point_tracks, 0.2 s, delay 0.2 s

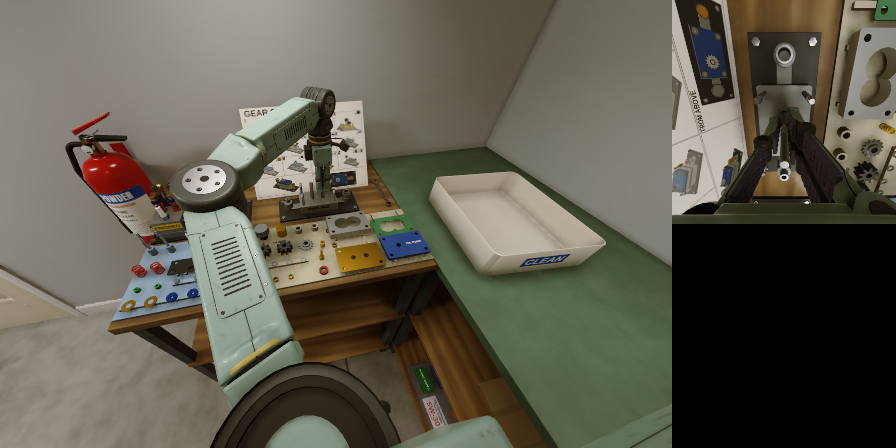R -45 -127 733, 0 72 70, 22 68 -70, 10. Camera 511, 0 -71 -70
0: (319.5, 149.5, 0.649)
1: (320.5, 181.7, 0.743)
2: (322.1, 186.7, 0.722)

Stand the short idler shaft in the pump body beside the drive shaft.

0: (319.8, 155.1, 0.661)
1: (320.8, 186.1, 0.755)
2: (322.3, 191.1, 0.735)
